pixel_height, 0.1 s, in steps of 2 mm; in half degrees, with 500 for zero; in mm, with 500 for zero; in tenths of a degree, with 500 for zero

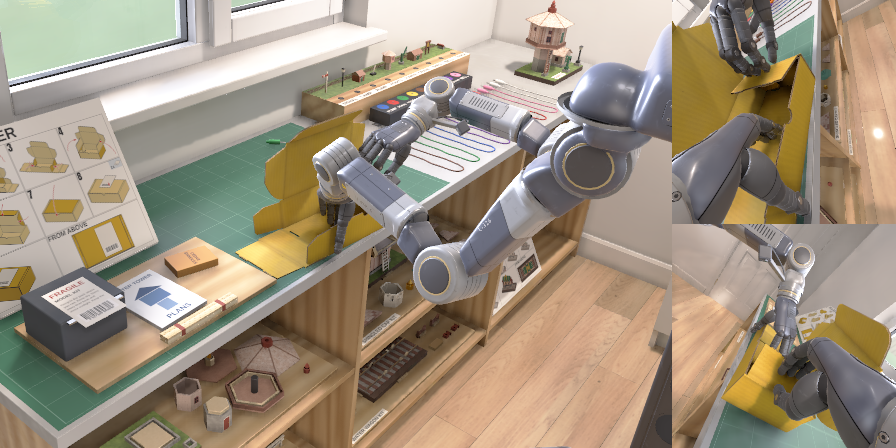R 140 732 1457, -32 92 -24, -64 -39 -66, 19, tips 17 38 120, 21 68 124, 4 76 124, -12 78 121, -28 80 109. L 59 793 1324, -3 100 -4, -10 -4 -99, 96, tips 15 10 124, 21 -103 125, 4 -104 125, -13 -104 122, -28 -102 103. Base. Camera 1572, 3 50 86, 100 -6 0

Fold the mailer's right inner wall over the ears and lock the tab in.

R375187412507499492522t498477505i500510502m500501501r500499500l500499500 L341242382493501498487t500500500i500500500m502509502r500500500l500500500
